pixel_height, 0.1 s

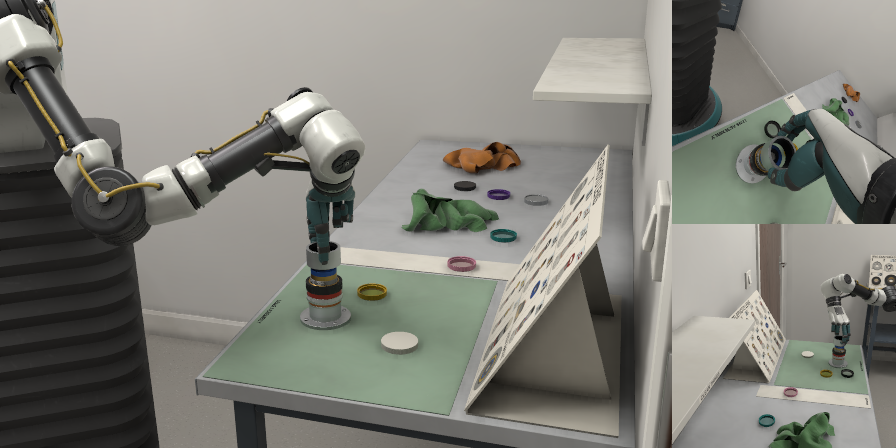R -39 478 1194, 0 100 0, -10 0 100, 48, tips 15 14 124, 24 76 126, 6 78 125, -10 43 56, -22 42 51. Base. Camera 604, -1 34 94, 100 3 0

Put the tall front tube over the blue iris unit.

R321249121501500500485t501521496i498490498m500489497r500500500l501499500 B500500500
